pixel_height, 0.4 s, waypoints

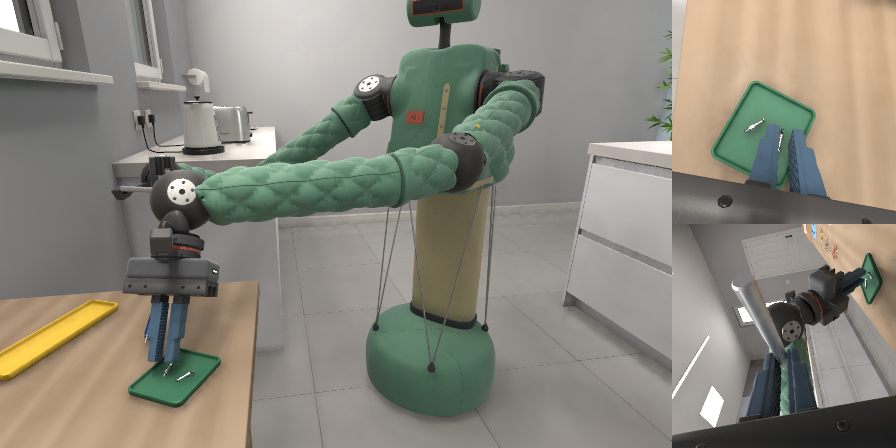R -312 157 683, 44 -7 -90, -2 100 -9, 8. L -228 313 422, -3 84 -54, -100 0 6, 11. Camera 348, 0 31 95, 100 1 0

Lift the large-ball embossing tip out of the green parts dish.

R166189191500500500492 L163362022500500500500
